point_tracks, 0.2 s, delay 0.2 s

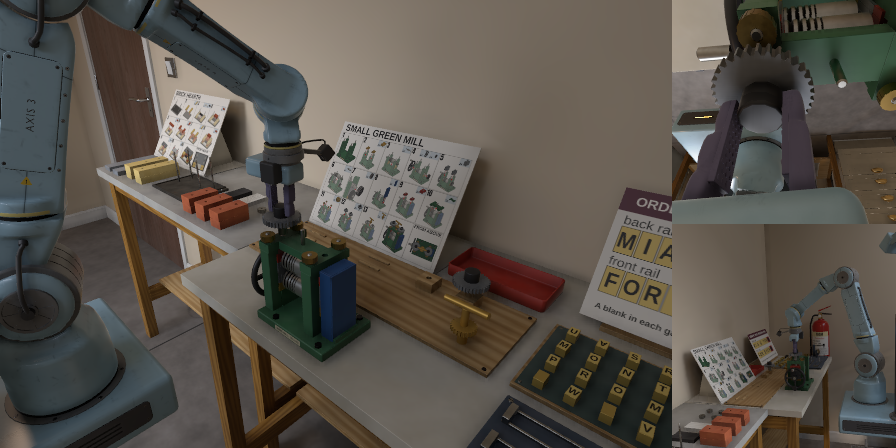R -87 -28 769, 1 90 43, 80 25 -55, 29. Base. Camera 1369, -1 -91 -42
0: (281.7, 141.1, 0.718)
1: (276.3, 204.2, 0.783)
2: (296.5, 210.5, 0.756)
base: (0.000, 0.000, 0.000)

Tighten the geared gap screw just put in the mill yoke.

0: (281.1, 141.7, 0.712)
1: (276.5, 202.3, 0.788)
2: (294.2, 214.2, 0.741)
